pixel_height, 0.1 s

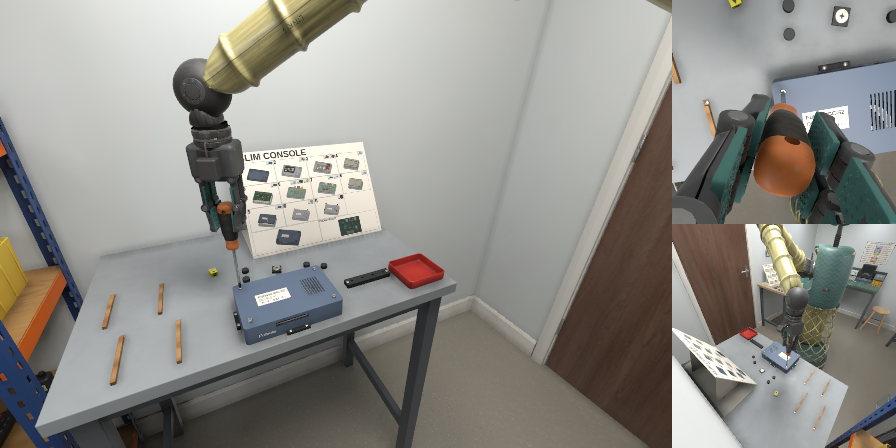R -209 256 543, 1 100 4, 100 -1 -2, 31. Base. Camera 472, 0 44 90, 100 -1 0

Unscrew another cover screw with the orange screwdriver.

R228219211499442500491 B500500500
